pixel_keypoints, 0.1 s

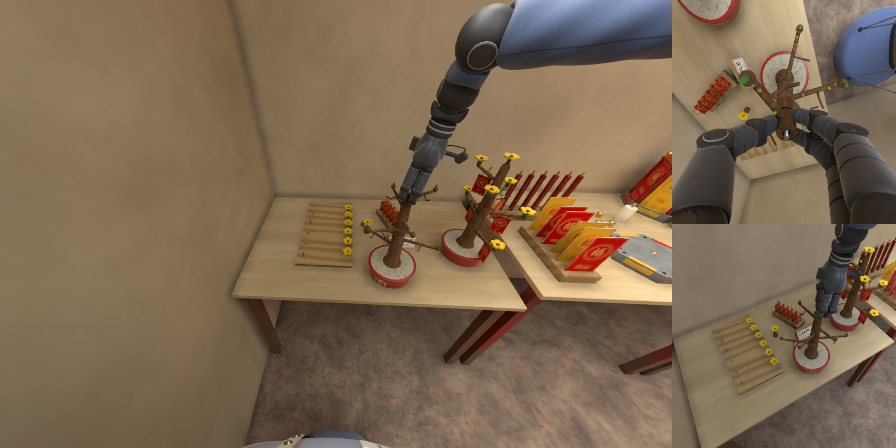R 213 -87 646, -14 70 70, -46 58 -67, 15, tips 0 -19 176, 15 17 177, -15 19 177. Base. Head 3 41. Camera 720, 0 -75 -66

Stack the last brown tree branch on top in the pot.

R590397499574450493572456507t500501500i500500500m500500500 B500500500
